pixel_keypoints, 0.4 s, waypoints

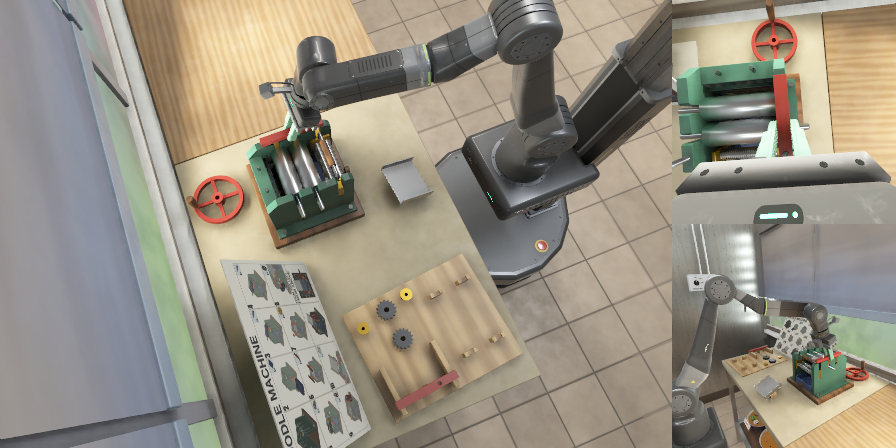R -106 -217 1082, -31 43 85, -36 -88 31, 18. Base. Camera 1144, -3 -31 -95

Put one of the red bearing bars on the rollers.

R468314508456368510454358505
